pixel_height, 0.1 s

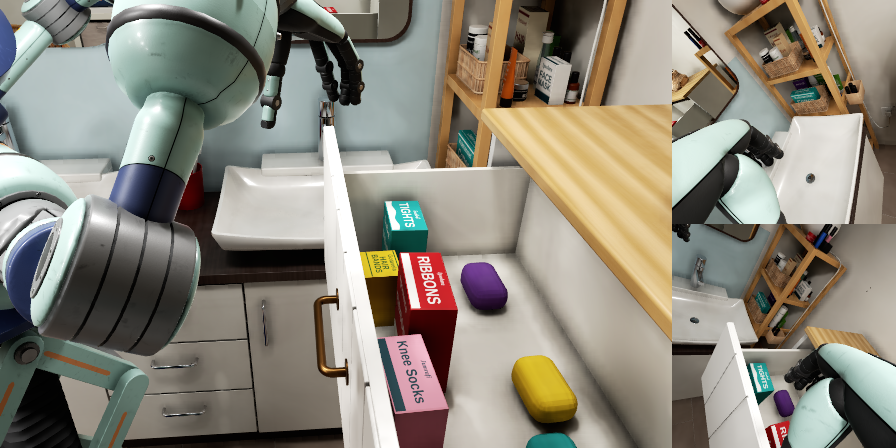R -35 215 629, 0 100 0, 65 0 76, 96, tips 15 -12 123, 21 106 124, 4 106 125, -13 107 122. L -168 259 1048, 0 100 0, -65 0 -76, 96, tips 15 12 123, 21 -106 124, 4 -106 125, -13 -107 122. Camera 601, 0 51 86, 100 0 0

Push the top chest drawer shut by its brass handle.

R304104386 L244053341
